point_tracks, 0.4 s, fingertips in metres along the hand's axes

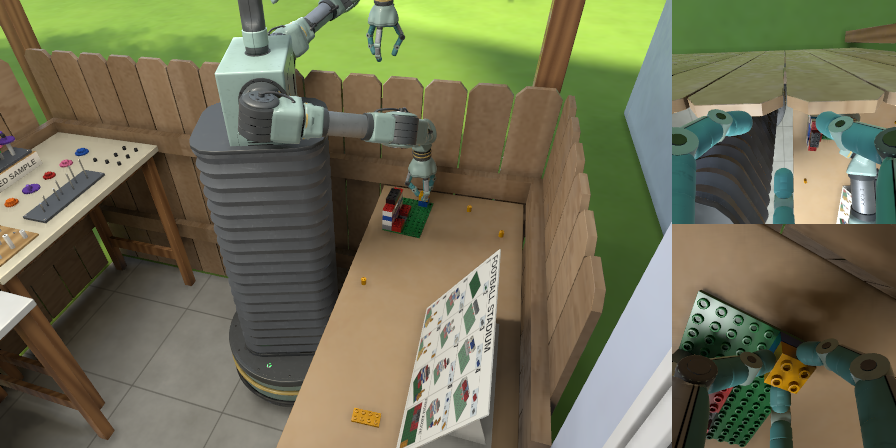R 303 -104 1619, 13 78 61, 91 15 -38, 25, tips 0 -16 143, 21 9 145, -21 9 145. L 151 -553 1499, 4 77 64, 98 -15 11, 60, tips 0 38 146, 33 -19 147, -33 -19 147. Base. Camera 1014, -5 -77 -64
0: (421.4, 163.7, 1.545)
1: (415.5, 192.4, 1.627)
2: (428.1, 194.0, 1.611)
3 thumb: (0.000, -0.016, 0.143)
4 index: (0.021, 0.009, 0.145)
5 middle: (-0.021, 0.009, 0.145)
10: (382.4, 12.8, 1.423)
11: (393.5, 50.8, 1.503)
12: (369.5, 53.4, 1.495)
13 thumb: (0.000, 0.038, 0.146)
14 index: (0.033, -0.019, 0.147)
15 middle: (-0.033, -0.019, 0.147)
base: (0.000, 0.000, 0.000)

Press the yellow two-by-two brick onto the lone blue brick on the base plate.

0: (421.4, 165.8, 1.550)
1: (417.6, 194.5, 1.629)
2: (426.0, 195.6, 1.618)
3 thumb: (0.000, -0.011, 0.141)
4 index: (-0.001, 0.005, 0.136)
5 middle: (0.000, 0.005, 0.136)
10: (382.5, 12.8, 1.423)
11: (393.6, 50.8, 1.503)
12: (369.6, 53.4, 1.495)
13 thumb: (0.000, 0.037, 0.146)
14 index: (0.033, -0.019, 0.146)
15 middle: (-0.033, -0.019, 0.146)
